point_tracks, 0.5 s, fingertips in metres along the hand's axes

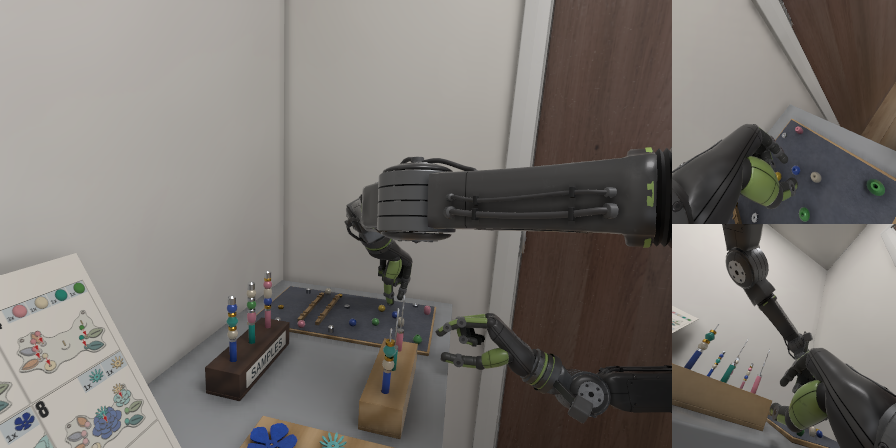R 189 205 708, -95 18 25, -18 -98 2, 15, tips 15 26 125, 15 68 125, 7 43 74, -10 40 66, -22 39 60. L 130 158 898, -3 98 20, -63 14 -77, 13, tips 15 -27 124, 15 -66 125, 7 -44 74, -10 -40 66, -21 -39 60. Base. Camera 404, 3 -98 -21
0: (520.0, 334.8, 0.678)
1: (447.5, 353.0, 0.707)
2: (443.6, 332.9, 0.708)
3 thumb: (0.015, 0.026, 0.125)
4 index: (0.015, 0.068, 0.125)
5 middle: (0.007, 0.043, 0.074)
6 ring: (-0.010, 0.040, 0.066)
7 little: (-0.022, 0.039, 0.060)
10: (398.0, 242.2, 0.875)
11: (390.7, 297.9, 0.886)
12: (398.5, 293.8, 0.911)
13 thumb: (0.015, -0.027, 0.124)
14 index: (0.015, -0.066, 0.125)
15 middle: (0.007, -0.044, 0.074)
16 ring: (-0.010, -0.040, 0.066)
17 little: (-0.021, -0.039, 0.060)
base: (0.000, 0.000, 0.000)

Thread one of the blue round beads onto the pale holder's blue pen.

0: (520.1, 334.9, 0.677)
1: (447.5, 353.1, 0.707)
2: (443.6, 333.1, 0.708)
4 index: (0.015, 0.068, 0.126)
7 little: (-0.021, 0.039, 0.060)
10: (398.3, 243.4, 0.878)
11: (390.6, 298.8, 0.889)
12: (398.3, 294.6, 0.915)
14 index: (0.015, -0.067, 0.125)
15 middle: (0.007, -0.044, 0.075)
